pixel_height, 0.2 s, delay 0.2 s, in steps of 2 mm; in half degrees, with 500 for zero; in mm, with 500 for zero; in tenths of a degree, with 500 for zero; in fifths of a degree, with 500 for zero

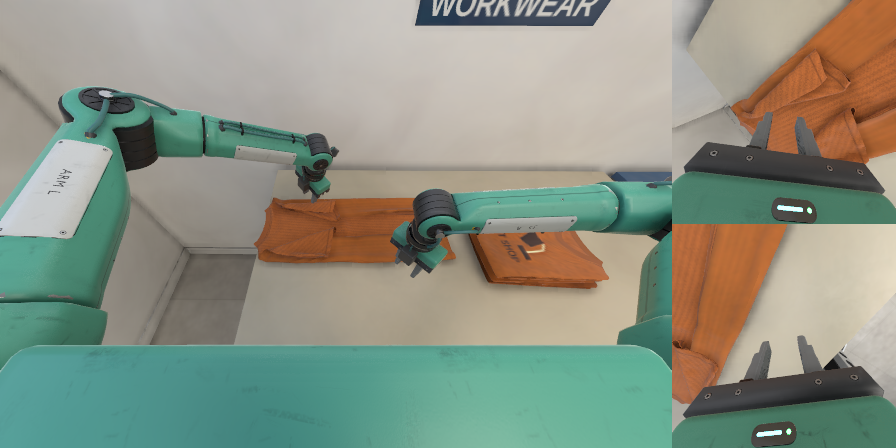R 182 526 262, 1 100 -1, 66 -1 -75, 40. L -88 545 536, -19 96 22, 65 29 -71, 34. Base. Head 0 53. Camera 667, 0 80 60, 100 0 0

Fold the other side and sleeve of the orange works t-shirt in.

R409266070500530500497 L318199055511519507500 B500500500 E500500
